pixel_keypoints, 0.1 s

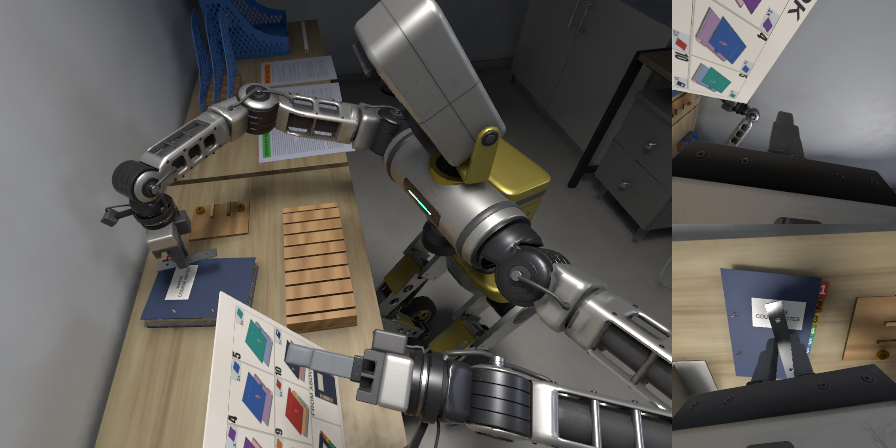R -320 70 801, 6 67 74, -30 -69 66, 19. L -41 146 427, -97 -16 18, -13 -30 -95, 0. Base. Camera 728, -5 -68 -74

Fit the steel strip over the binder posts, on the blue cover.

R324489501347553508346542493 L570732499460694499464694499 B506500530
